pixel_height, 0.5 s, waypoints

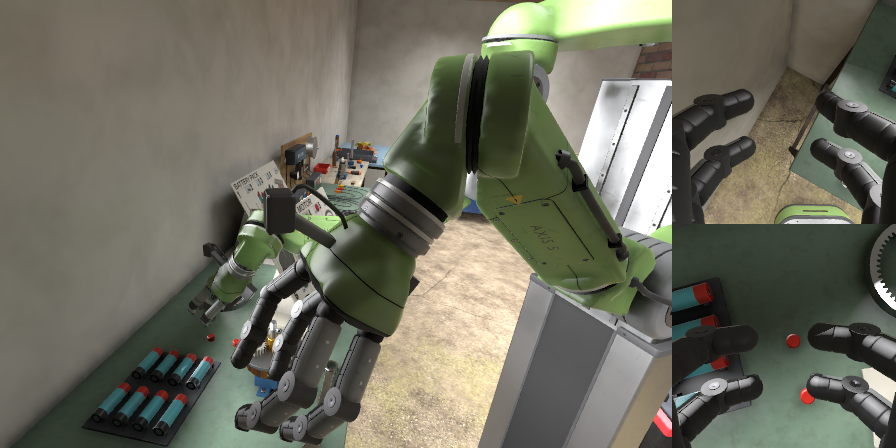R -238 470 643, -50 84 21, 40 0 92, 28, tips 18 -22 131, 18 22 131, -18 22 131, -18 -22 131. L -36 217 205, -54 82 -18, -32 0 95, 39, tips 19 28 146, 18 -28 147, -18 -28 147, -18 28 146. Base. Camera 564, 3 36 93, 100 -8 0

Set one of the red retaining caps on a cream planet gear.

R201320045500495501501t500500500i500500500m500500500r500500500 L267385347500500500501t500500500i500500500m500500501r500500500 B500500500
